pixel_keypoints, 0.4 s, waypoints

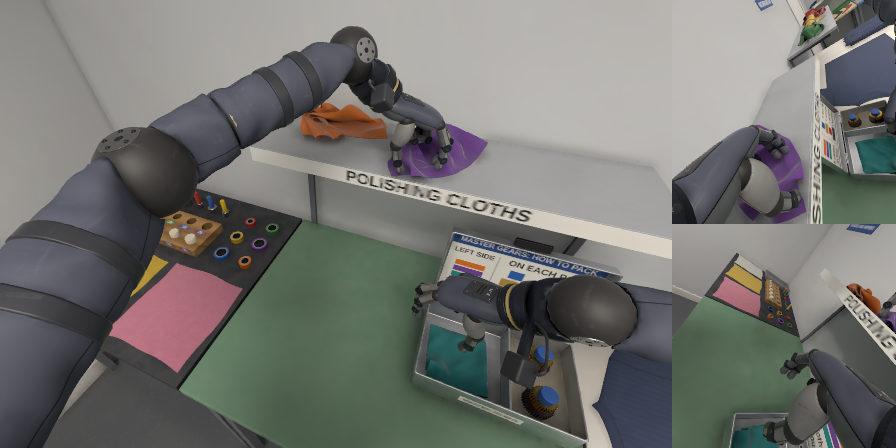R 179 173 499, -6 68 73, -67 -56 48, 70, tips 15 4 124, 24 89 125, 7 89 125, -10 41 66, -21 39 59. L 153 -111 546, 13 71 69, -98 18 -1, 52, tips 15 -15 124, 24 -82 125, 6 -82 125, -10 -40 66, -21 -40 59. Head 0 43. Camera 720, 0 -73 -68

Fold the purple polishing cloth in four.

R630595501625678504583624498t500500500i500500500m500500500r500500500l500500500 L590318512559417506600411514t500506500i500499500m500500500r500500500l500500500
